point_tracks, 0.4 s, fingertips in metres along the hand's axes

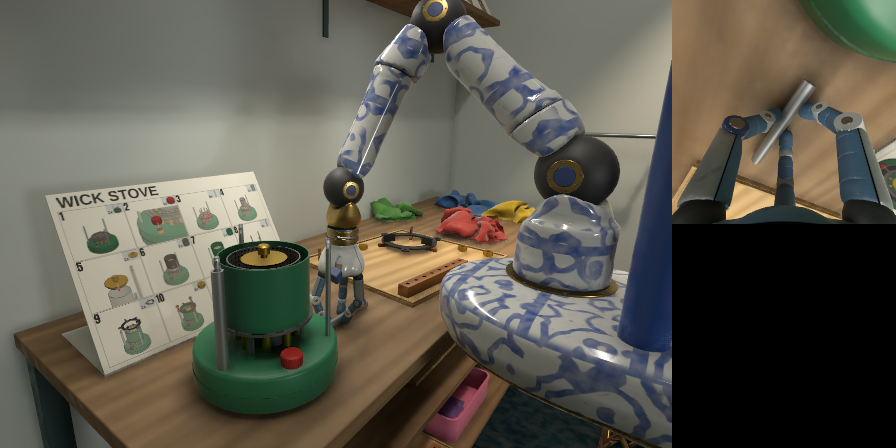R 9 177 812, -2 97 24, -79 -16 59, 27, tips 0 -11 147, 22 15 147, -22 15 147. Base. Camera 394, 1 -97 -25
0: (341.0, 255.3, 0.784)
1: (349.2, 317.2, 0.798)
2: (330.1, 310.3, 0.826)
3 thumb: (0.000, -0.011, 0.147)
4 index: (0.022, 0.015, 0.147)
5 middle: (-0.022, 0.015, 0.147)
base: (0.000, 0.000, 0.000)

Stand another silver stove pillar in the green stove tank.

0: (340.9, 253.2, 0.783)
1: (345.5, 313.9, 0.803)
2: (333.5, 309.6, 0.820)
3 thumb: (0.000, -0.001, 0.144)
4 index: (0.019, 0.008, 0.146)
5 middle: (-0.019, 0.008, 0.145)
